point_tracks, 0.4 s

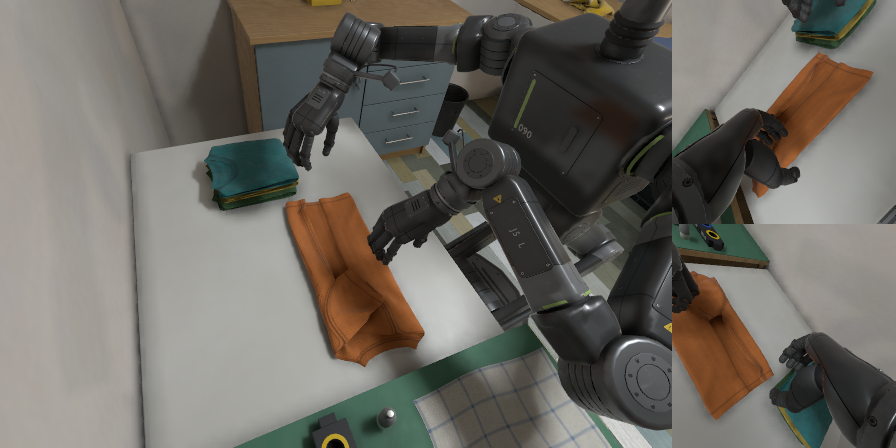R -40 -137 706, -7 64 76, -67 53 -51, 43, tips 15 18 124, 21 76 125, 4 75 125, -13 76 122, -28 78 110. L 121 37 654, 4 63 77, 100 -9 2, 53, tips 15 -14 125, 21 -81 125, 4 -83 125, -13 -81 122, -27 -82 111. Base. Camera 1364, 7 -64 -77
0: (317.4, 102.3, 0.615)
1: (325.9, 149.3, 0.722)
2: (304.2, 162.7, 0.690)
3: (0.015, 0.018, 0.124)
4: (0.021, 0.076, 0.125)
5: (0.004, 0.075, 0.125)
6: (-0.013, 0.076, 0.122)
7: (-0.028, 0.078, 0.110)
10: (406.5, 199.0, 0.561)
11: (418.4, 240.8, 0.654)
12: (379.9, 244.4, 0.653)
13: (0.015, -0.014, 0.125)
14: (0.021, -0.081, 0.125)
15: (0.004, -0.083, 0.125)
16: (-0.013, -0.081, 0.122)
17: (-0.027, -0.082, 0.111)
base: (0.000, 0.000, 0.000)

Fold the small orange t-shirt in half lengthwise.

0: (311.8, 106.2, 0.616)
1: (317.8, 152.1, 0.724)
2: (301.6, 167.0, 0.690)
3: (0.015, 0.019, 0.124)
4: (0.021, 0.074, 0.125)
5: (0.004, 0.074, 0.125)
7: (-0.028, 0.077, 0.110)
10: (398.5, 181.7, 0.573)
11: (407.5, 229.4, 0.662)
12: (374.2, 226.6, 0.667)
13: (0.015, -0.016, 0.124)
14: (0.021, -0.077, 0.125)
15: (0.004, -0.077, 0.125)
16: (-0.013, -0.077, 0.122)
17: (-0.028, -0.082, 0.110)
